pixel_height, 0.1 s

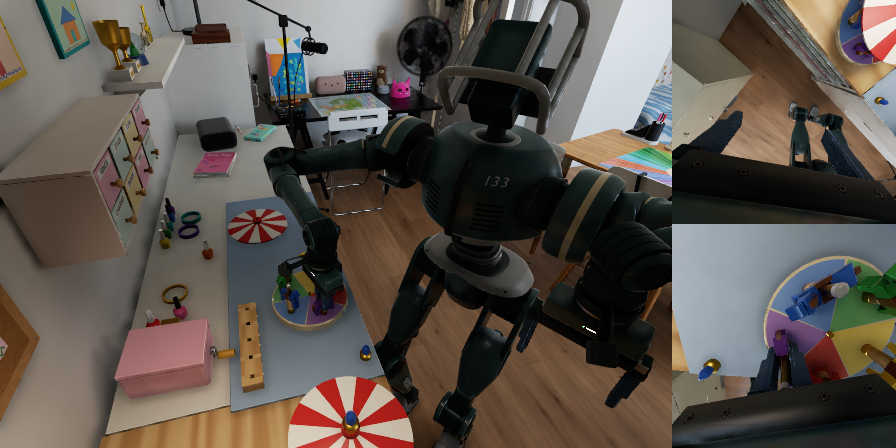R -36 674 624, 0 100 0, -53 0 84, 16. L 325 476 312, 0 100 0, -70 0 71, 110. Base. Camera 744, 0 58 82, 100 1 0

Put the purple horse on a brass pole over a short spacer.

R322301069500500500484 L565367268 B500500500
